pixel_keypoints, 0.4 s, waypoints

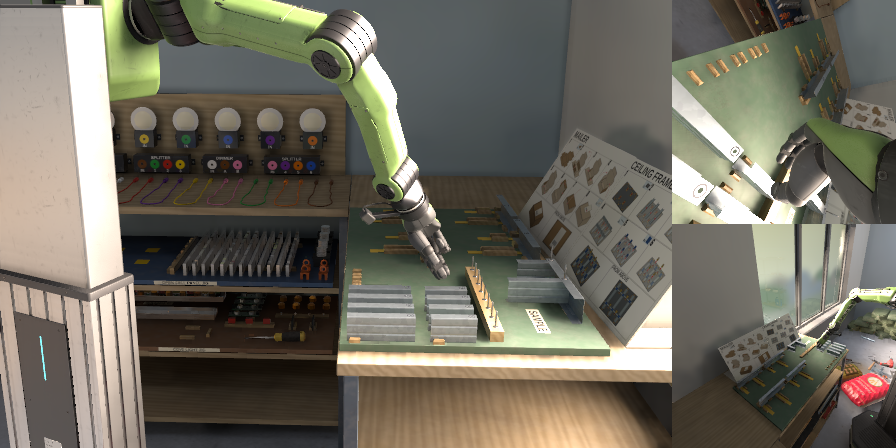R 204 92 1436, 49 87 -6, 13 0 99, 28, tips 15 26 124, 24 68 126, 6 68 125, -10 40 66. Base. Camera 579, 0 -96 -28

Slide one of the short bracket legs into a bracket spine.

R573488501603569499603566503t500500500i500500500m500500500r500500500 B500500487
